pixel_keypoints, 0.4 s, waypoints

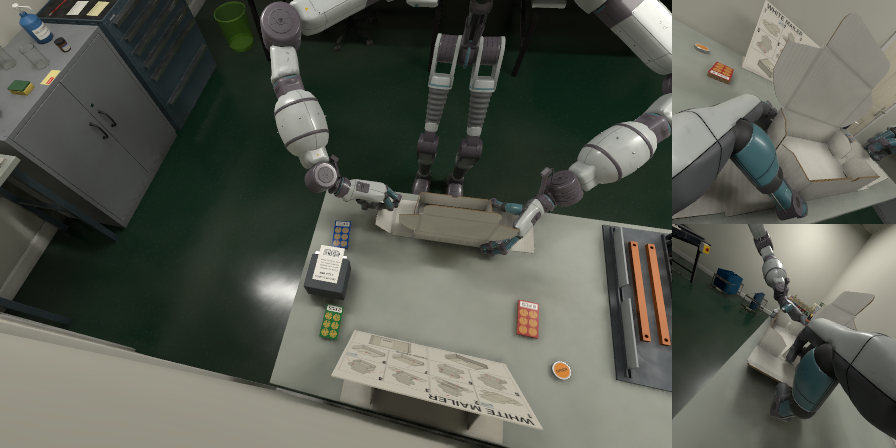R 156 -53 1192, 43 48 77, 88 -2 -48, 26, tips 24 26 133, 25 91 135, 9 54 93. L 475 3 1148, -82 9 57, 21 -88 43, 119, tips 22 22 146, 30 -141 146, 6 -141 147. Base. Camera 1094, -12 -46 -88

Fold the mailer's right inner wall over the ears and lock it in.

R540457527545485524558485525t500500500i501499500m500500500 L688495500t499496501i500504502m500500500 B500500500
